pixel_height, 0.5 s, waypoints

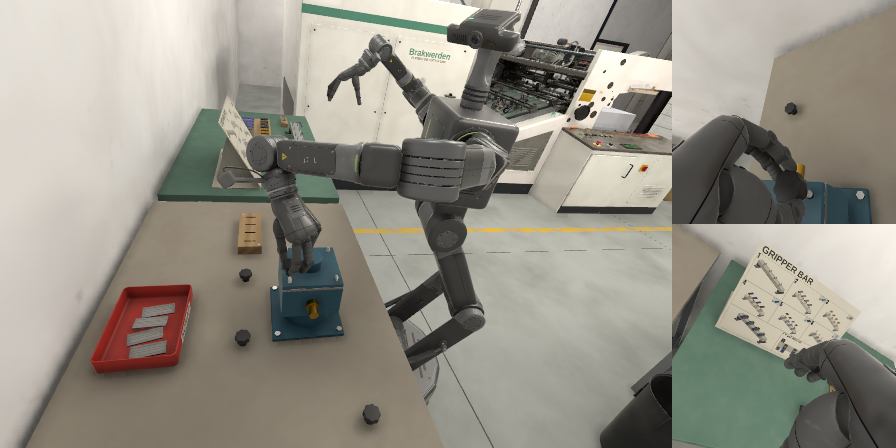R 71 275 1329, 0 100 0, -100 0 2, 96, tips 15 -12 123, 21 106 124, 4 106 125, -13 107 122, -28 104 102. L -38 435 509, 0 100 0, -67 0 75, 23, tips 15 -28 124, 23 -66 125, 6 -66 125, -10 -42 56, -22 -42 51. Base. Camera 641, 7 54 84, 99 -13 0

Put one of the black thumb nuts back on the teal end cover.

R344099365500500500500 L290265200500500500485t502479493i499511497m500511496r500500500l501501500 B500500500
